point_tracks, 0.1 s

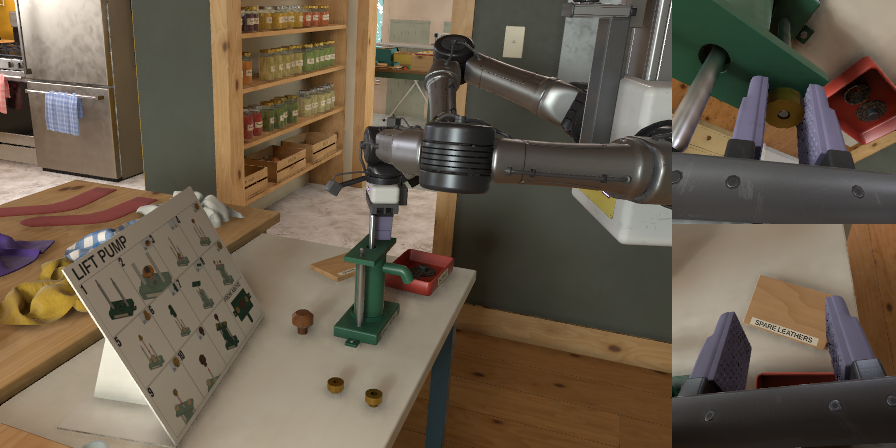R 106 -97 1488, -75 46 48, 37 -30 88, 57. L 88 13 1290, -3 94 33, -7 -33 94, 25. Base. Camera 617, 3 -94 -33
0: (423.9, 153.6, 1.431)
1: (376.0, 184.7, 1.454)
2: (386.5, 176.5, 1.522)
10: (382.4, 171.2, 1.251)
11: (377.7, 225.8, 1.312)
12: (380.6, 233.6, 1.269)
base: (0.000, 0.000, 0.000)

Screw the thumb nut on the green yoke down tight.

0: (423.9, 153.7, 1.431)
1: (376.1, 184.8, 1.454)
2: (386.6, 176.5, 1.522)
10: (382.5, 171.2, 1.250)
11: (379.1, 227.9, 1.300)
12: (379.5, 231.4, 1.281)
